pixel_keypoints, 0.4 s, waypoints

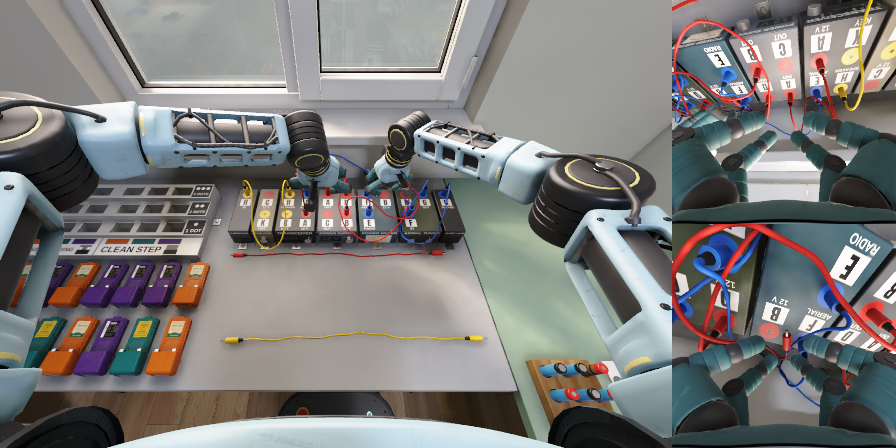R 131 -102 731, -9 38 92, -94 28 -21, 32, tips 19 -24 109, 19 24 109, -19 15 131, -19 -15 131. L -27 -96 619, 10 15 98, -98 -13 12, 32, tips 19 24 109, 19 -24 109, -19 -16 131, -19 16 131. Base. Head 0 53. Camera 635, 0 -60 -80

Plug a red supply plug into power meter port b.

R557413515551447510538453512t500500500i500499500m500500500r500500500 L479411500475437501500441499i500500500m500500500r500500499 B500500500
